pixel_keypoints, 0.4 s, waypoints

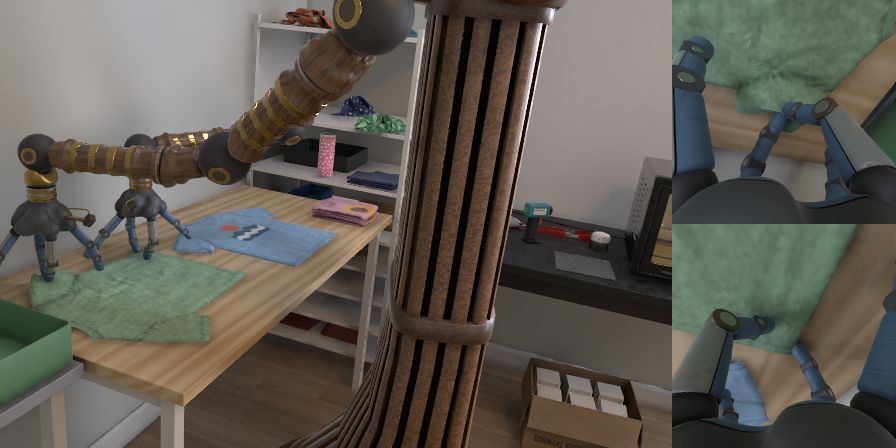R -536 72 1613, -9 95 31, -68 -29 67, 41, tips 0 -30 178, 146 0 157, 0 31 179, -146 0 157. L -663 114 1343, -9 94 31, 61 30 -73, 0, tips 0 11 177, 115 0 177, 0 -7 174, -116 0 177. Base. Camera 1427, 9 -94 -32

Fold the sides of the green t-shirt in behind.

R307478498308542507305538490t500521489i490500508m500468482r510500508 L209499500t500480487i500500500m500523483r500500500
